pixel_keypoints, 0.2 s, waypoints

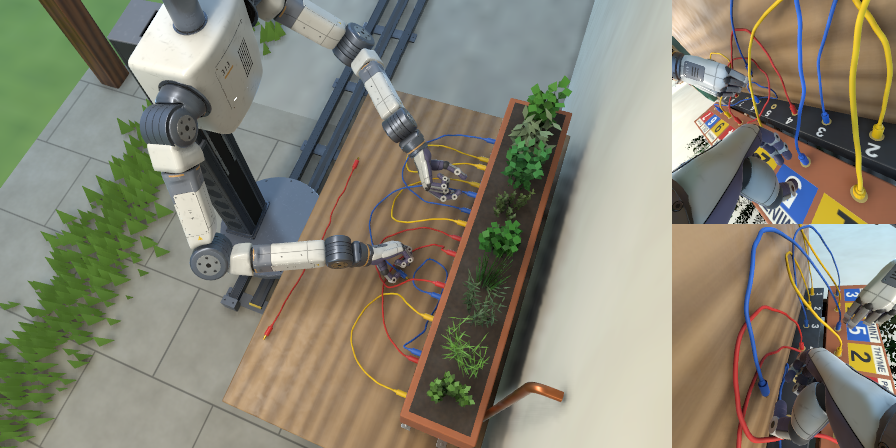R 191 131 1457, 63 70 34, 65 -72 26, 16, tips 17 25 106, 17 69 107, 6 44 74, -10 40 66, -22 40 59. L 326 -106 1404, 96 28 -6, 27 -94 -20, 27, tips 15 -26 124, 24 -68 125, 6 -68 125, -10 -40 66, -21 -39 59. Base. Camera 1422, -10 -42 -90

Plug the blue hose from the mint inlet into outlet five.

R541526504562579503572562505t500500500i500500500m500500500r500500500l500500500 L578420500624424499619454501t500500500i500500500m500500500r500500500l500500499 B500500500
